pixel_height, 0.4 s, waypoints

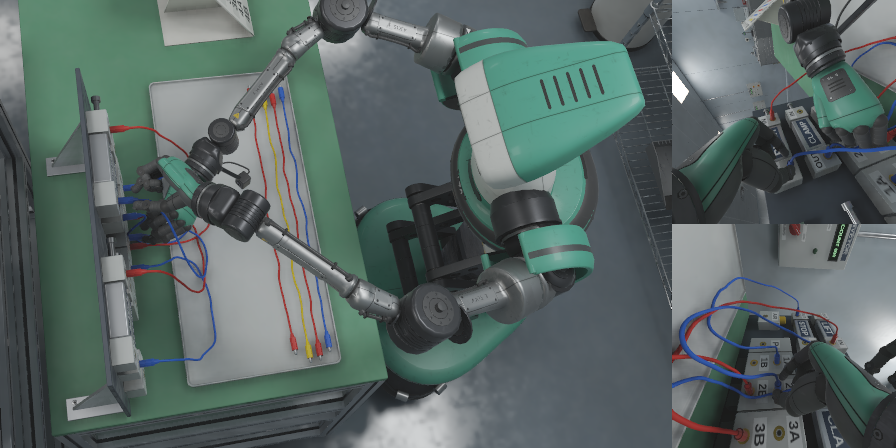R -149 1483 543, -80 49 -35, 17 -37 -92, 5, tips 15 32 124, 16 62 125, 7 43 73, -10 41 62, -22 39 56. L -152 1332 549, -84 52 -17, 19 0 -98, 6, tips 15 -32 124, 15 -61 125, 7 -44 74, -10 -42 64, -21 -39 59. Base. Camera 1592, 12 93 36, 99 -13 0

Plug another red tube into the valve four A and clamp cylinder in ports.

R148230109500500500503t500498500i499502501m500501500r500500504l500500503 L139194261500500500503t501502500i499498500m500500500r500501501l500500500 B500500500
